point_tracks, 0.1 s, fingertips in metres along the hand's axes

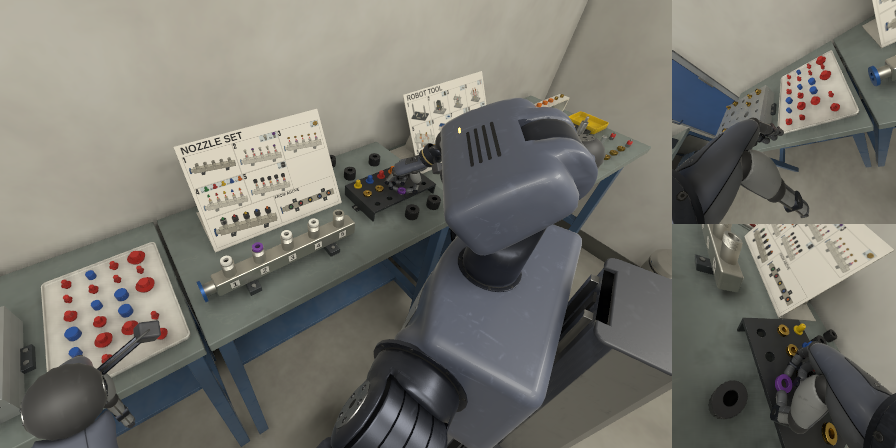R 210 -101 1136, -1 71 70, -96 -19 18, 11, tips 17 28 106, 18 65 107, 6 44 69, -10 40 62, -21 39 56. L -366 276 562, -1 71 70, 83 40 -40, 96, tips 15 12 123, 21 -106 124, 4 -106 125, -13 -107 122, -28 -104 102. Base. Camera 761, 1 -71 -70
0: (405.9, 160.1, 1.052)
1: (405.2, 192.3, 1.133)
2: (395.4, 190.6, 1.138)
3 thumb: (0.017, 0.028, 0.106)
4 index: (0.018, 0.065, 0.107)
5 middle: (0.006, 0.044, 0.069)
6 ring: (-0.010, 0.040, 0.062)
7 little: (-0.021, 0.039, 0.056)
10: (65.2, 363.6, 0.478)
11: (126.7, 419.0, 0.539)
12: (84.9, 375.9, 0.584)
13 thumb: (0.015, 0.012, 0.123)
14 index: (0.021, -0.106, 0.124)
15 middle: (0.004, -0.106, 0.125)
16 ring: (-0.013, -0.107, 0.122)
17 little: (-0.028, -0.104, 0.102)
base: (0.000, 0.000, 0.000)

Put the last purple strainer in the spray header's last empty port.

0: (406.9, 154.7, 1.038)
1: (404.2, 187.3, 1.121)
2: (397.9, 186.2, 1.124)
3 thumb: (0.017, 0.030, 0.105)
4 index: (0.018, 0.061, 0.106)
5 middle: (0.006, 0.044, 0.067)
6 ring: (-0.010, 0.040, 0.060)
7 little: (-0.020, 0.040, 0.055)
10: (65.0, 363.9, 0.477)
11: (126.5, 419.3, 0.538)
12: (84.7, 376.0, 0.584)
